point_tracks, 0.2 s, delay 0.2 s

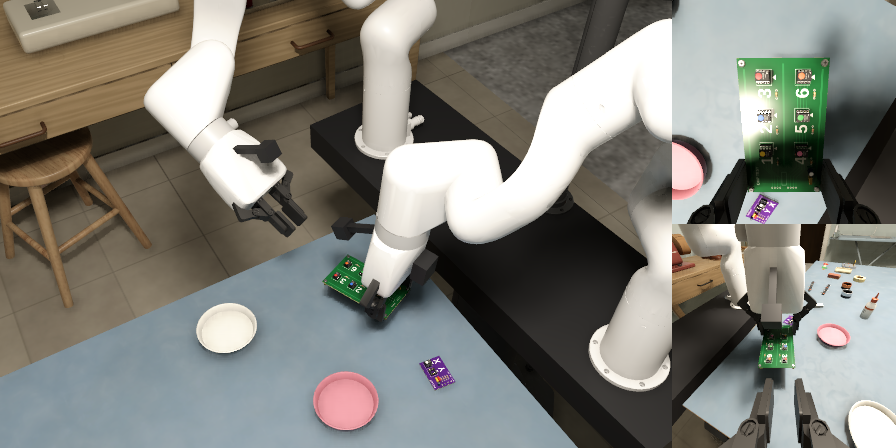R -77 -12 1108, 70 71 2, -59 59 -55, 21. L 81 104 1090, -6 65 76, 59 -59 55, 69. Camera 941, 0 -68 -73
0: (230.5, 160.0, 1.106)
1: (293.4, 207.6, 1.120)
2: (276.8, 223.2, 1.097)
10: (398.4, 241.8, 0.999)
11: (404.2, 273.2, 1.114)
12: (372.1, 310.6, 1.065)

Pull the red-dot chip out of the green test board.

0: (255.5, 179.8, 1.096)
1: (318.5, 227.7, 1.110)
2: (302.2, 243.8, 1.087)
10: (398.6, 231.8, 0.982)
11: (403.2, 266.6, 1.095)
12: (374.2, 300.2, 1.052)
